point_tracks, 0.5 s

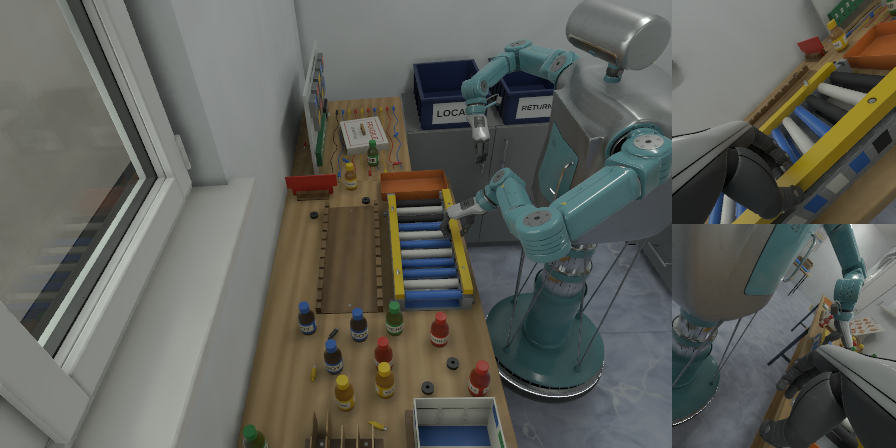R 490 -236 1545, 9 75 65, -5 66 -75, 40, tips 15 19 124, 21 74 125, 4 74 125. L 358 26 1348, 2 75 67, 100 3 -7, 18, tips 16 -30 124, 22 -63 125, 4 -63 125. Base. Camera 1013, -9 -75 -65
0: (482.0, 122.8, 1.466)
1: (476.2, 149.4, 1.567)
2: (479.5, 159.0, 1.522)
3: (0.015, 0.019, 0.124)
4: (0.021, 0.074, 0.125)
5: (0.004, 0.074, 0.125)
10: (461.3, 200.5, 1.268)
11: (461.1, 231.9, 1.346)
12: (448.2, 231.5, 1.349)
13: (0.016, -0.030, 0.124)
14: (0.022, -0.063, 0.125)
15: (0.004, -0.063, 0.125)
base: (0.000, 0.000, 0.000)

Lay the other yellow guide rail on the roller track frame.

0: (482.1, 122.8, 1.466)
1: (476.3, 149.4, 1.567)
2: (479.6, 159.0, 1.522)
3: (0.016, 0.019, 0.124)
4: (0.021, 0.075, 0.125)
10: (461.0, 203.7, 1.276)
11: (458.3, 234.8, 1.355)
12: (450.6, 234.5, 1.356)
13: (0.019, -0.060, 0.112)
14: (0.020, -0.043, 0.117)
15: (0.004, -0.055, 0.121)
